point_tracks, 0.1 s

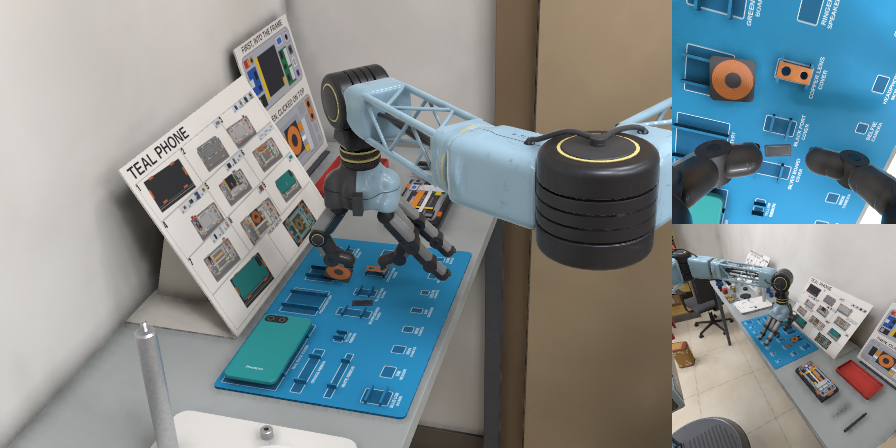R 48 64 1400, 6 88 48, 99 1 -15, 34, tips 0 -30 158, 30 124 157, 0 28 160, -30 119 162. Camera 759, -7 -88 -46
0: (361.7, 195.2, 1.343)
1: (348.4, 263.6, 1.404)
2: (382.9, 264.2, 1.396)
3: (0.000, -0.030, 0.158)
4: (0.030, 0.124, 0.157)
5: (0.000, 0.028, 0.160)
6: (-0.030, 0.119, 0.162)

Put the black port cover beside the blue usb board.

0: (358.8, 212.3, 1.329)
1: (345.2, 280.9, 1.389)
2: (380.0, 281.4, 1.382)
4: (0.030, 0.125, 0.157)
6: (-0.030, 0.124, 0.157)
